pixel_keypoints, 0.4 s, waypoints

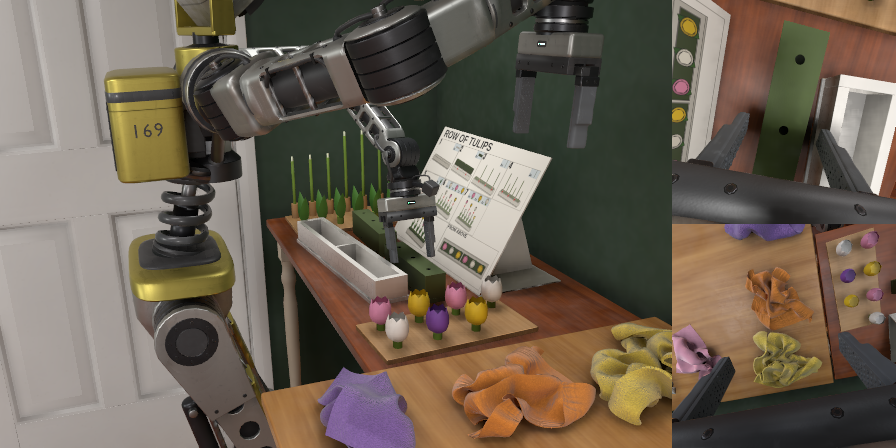R 271 -119 841, -4 96 28, -29 -28 91, 110. L 157 62 1354, 12 99 6, -94 13 -30, 72. Base. Camera 546, -4 -95 -31

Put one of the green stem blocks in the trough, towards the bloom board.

R721214500741371500681348500 L568461502 B500500500
